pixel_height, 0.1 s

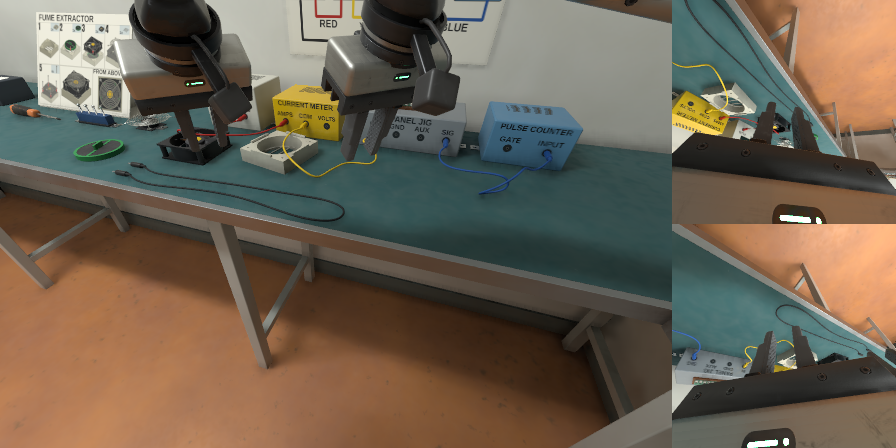R 31 149 340, -17 93 33, -88 0 -47, 24. L -169 148 363, -23 87 44, -88 0 -47, 24. Base. Head 6 39. Camera 318, 0 63 78, 100 0 0

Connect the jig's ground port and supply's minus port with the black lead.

R360145168500500500500 L207137169500500500500 B490500503
